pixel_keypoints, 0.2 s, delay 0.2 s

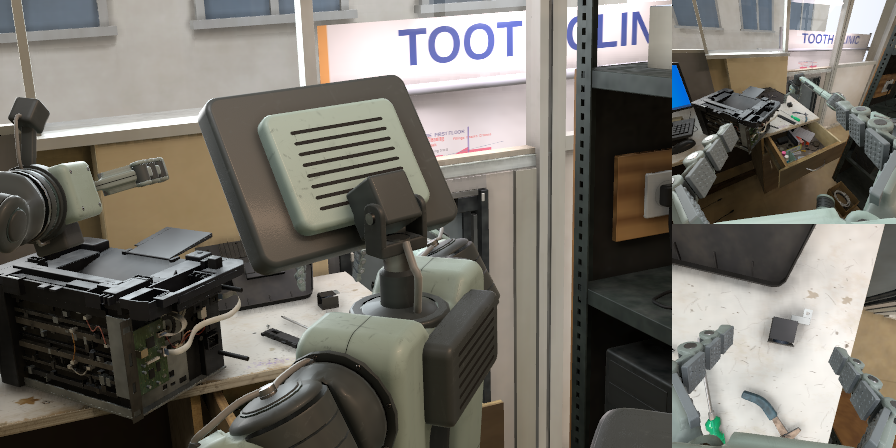R -14 128 1837, -6 84 53, 94 -14 32, 114. L -243 -39 902, 15 -14 98, 94 -28 -19, 116. Camera 1399, -6 -96 -26

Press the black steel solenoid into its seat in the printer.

R493528510475602513506593502 L218462499329417499216471499
